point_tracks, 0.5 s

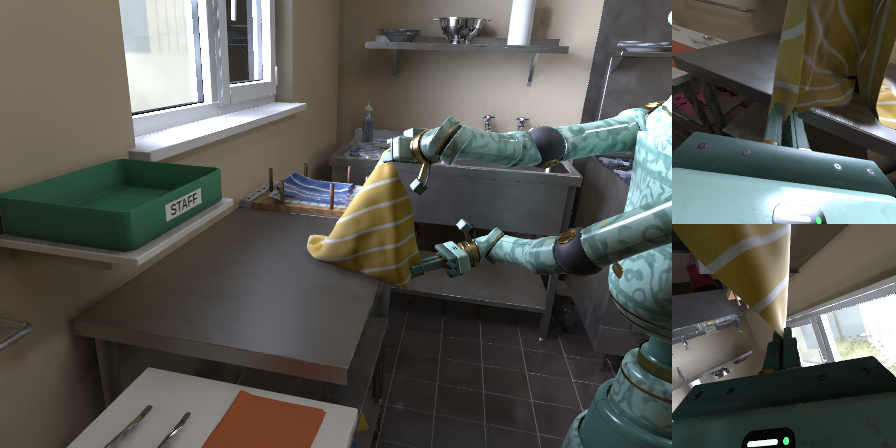R 122 -152 1109, -47 4 88, -88 -1 -47, 2. L 195 109 1189, -97 26 -5, -12 -26 96, 8. Base. Camera 1413, 3 -94 -34
0: (420.8, 147.9, 1.003)
1: (392.2, 157.3, 1.114)
2: (384.3, 156.6, 1.104)
10: (460.5, 254.6, 1.195)
11: (412.6, 265.3, 1.202)
12: (415.7, 269.2, 1.175)
base: (0.000, 0.000, 0.000)

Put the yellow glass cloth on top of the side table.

0: (423.1, 148.1, 1.010)
1: (393.5, 157.2, 1.120)
2: (386.4, 156.2, 1.111)
10: (462.1, 256.3, 1.182)
11: (413.8, 267.2, 1.189)
12: (415.8, 269.7, 1.169)
